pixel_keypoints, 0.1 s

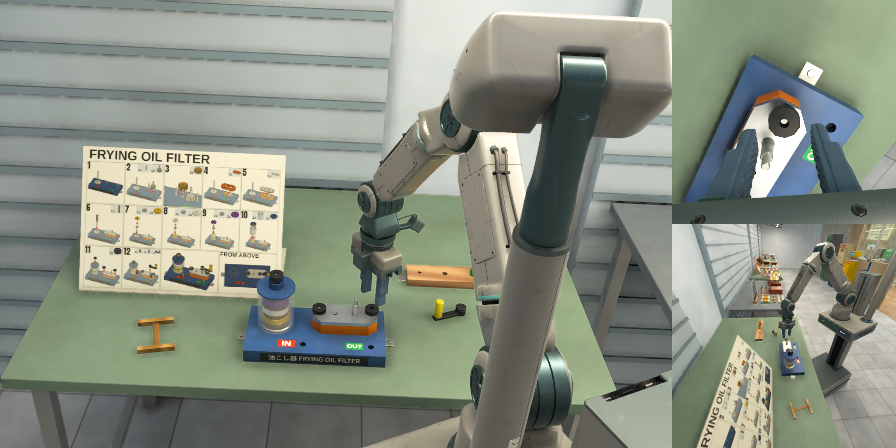R 75 139 1536, -4 85 53, 53 47 -71, 40. Base. Camera 1060, 4 -84 -54

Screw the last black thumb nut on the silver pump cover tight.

R540527500523594494549609506 B500500500
